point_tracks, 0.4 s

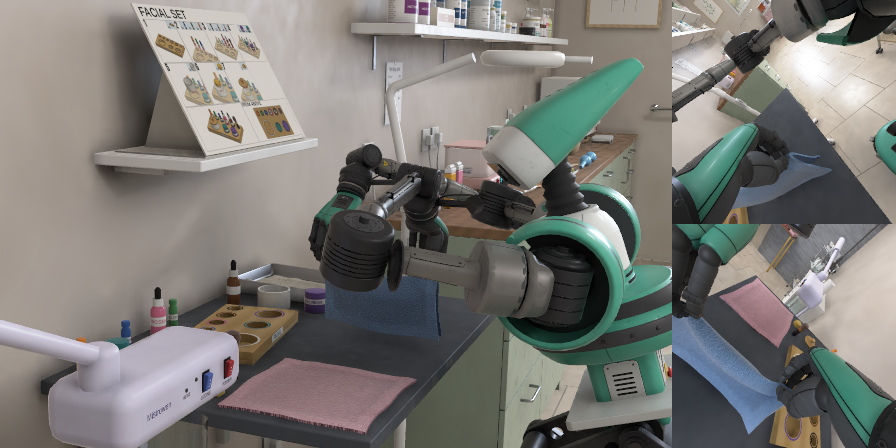R 5 77 1853, -12 96 24, -40 18 -90, 0, tips 17 47 121, 20 63 125, 3 59 125, -13 57 121, -27 59 109. L 173 97 1754, -13 96 23, -40 16 -90, 0, tips 15 -57 119, 22 -70 125, 4 -69 124, -12 -67 122, -28 -69 109. Base. Camera 1343, 2 -98 -18
0: (345.0, 203.0, 1.824)
1: (339.4, 260.6, 1.862)
2: (335.4, 262.7, 1.844)
3: (0.017, 0.047, 0.121)
4: (0.020, 0.063, 0.125)
5: (0.003, 0.059, 0.125)
6: (-0.013, 0.057, 0.121)
7: (-0.027, 0.059, 0.109)
10: (437.2, 212.9, 1.726)
11: (425.5, 275.9, 1.745)
12: (428.9, 273.6, 1.763)
13: (0.015, -0.057, 0.119)
14: (0.022, -0.070, 0.125)
15: (0.004, -0.069, 0.124)
16: (-0.012, -0.067, 0.122)
17: (-0.028, -0.069, 0.109)
base: (0.000, 0.000, 0.000)

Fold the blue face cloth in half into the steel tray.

0: (350.2, 194.8, 1.837)
1: (340.6, 250.2, 1.882)
2: (336.5, 252.5, 1.864)
3: (0.019, 0.067, 0.110)
4: (0.020, 0.050, 0.120)
5: (0.004, 0.050, 0.121)
10: (441.4, 204.7, 1.739)
11: (425.3, 265.7, 1.764)
12: (428.7, 263.3, 1.782)
13: (0.018, -0.074, 0.109)
14: (0.021, -0.054, 0.120)
15: (0.004, -0.065, 0.123)
